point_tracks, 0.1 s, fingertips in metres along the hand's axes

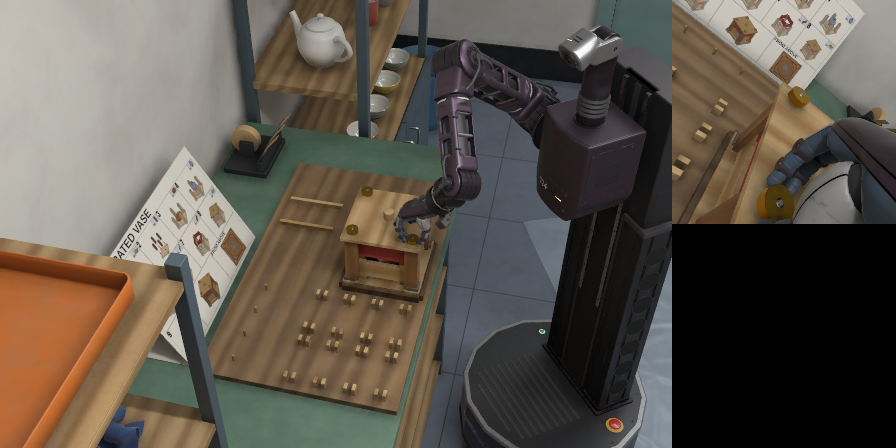R 167 31 1872, 4 74 67, -89 -28 36, 23, tips 12 21 105, 20 56 106, 5 58 105, -8 36 47, -18 35 42. Base. Camera 1468, -4 -74 -67
0: (412.8, 195.2, 1.792)
1: (420.8, 240.2, 1.864)
2: (402.6, 234.6, 1.880)
3 thumb: (0.012, 0.021, 0.105)
4 index: (0.020, 0.056, 0.106)
5 middle: (0.005, 0.058, 0.105)
6 ring: (-0.008, 0.036, 0.047)
7 little: (-0.018, 0.035, 0.042)
base: (0.000, 0.000, 0.000)

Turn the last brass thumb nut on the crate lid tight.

0: (413.0, 195.2, 1.792)
1: (424.1, 239.1, 1.867)
2: (399.6, 235.5, 1.878)
3 thumb: (0.012, 0.016, 0.105)
4 index: (0.020, 0.063, 0.106)
5 middle: (0.005, 0.063, 0.105)
6 ring: (-0.008, 0.034, 0.049)
7 little: (-0.018, 0.034, 0.044)
